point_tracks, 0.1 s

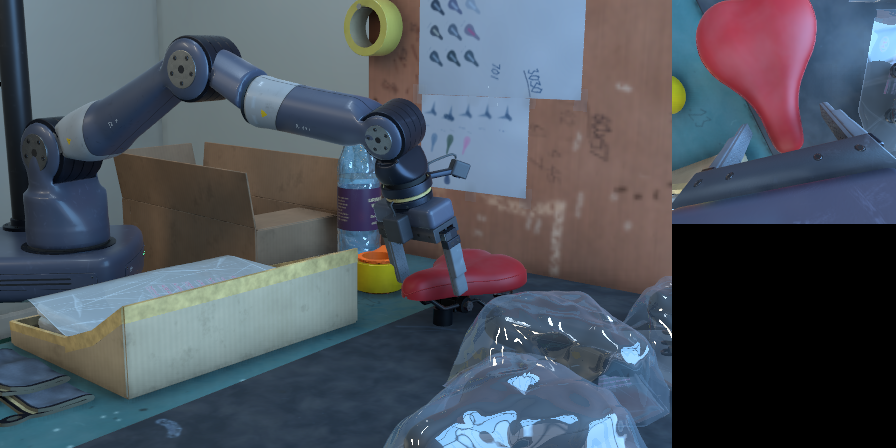R 133 77 1198, 26 90 35, 64 11 -76, 100. Camera 1186, -1 -98 -21
0: (409.6, 200.2, 1.156)
1: (399.2, 271.3, 1.243)
2: (461.0, 284.6, 1.152)

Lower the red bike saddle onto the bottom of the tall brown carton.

0: (407.3, 203.9, 1.146)
1: (399.1, 269.5, 1.241)
2: (461.7, 286.0, 1.152)
